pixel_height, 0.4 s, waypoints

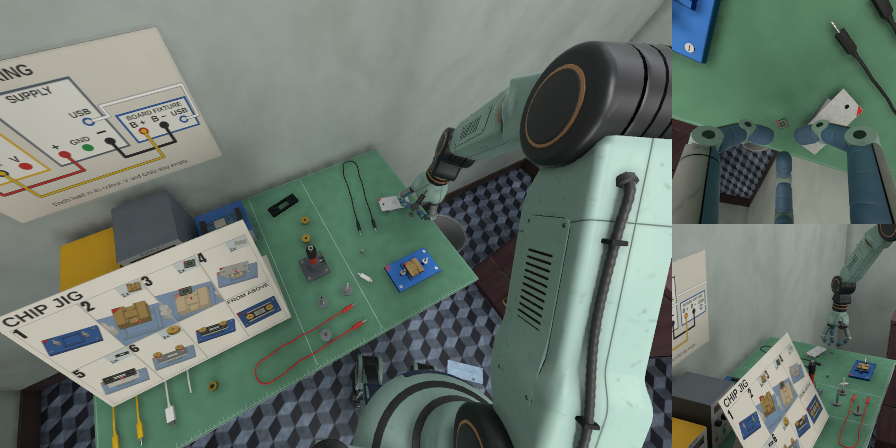R 238 670 435, -10 99 3, -38 -7 92, 26, tips 0 -21 133, 18 10 133, -18 10 133. Base. Camera 709, 0 87 49, 100 0 0

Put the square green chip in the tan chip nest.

R411215000500502500501t500499500i499500499m500500500 B500500500
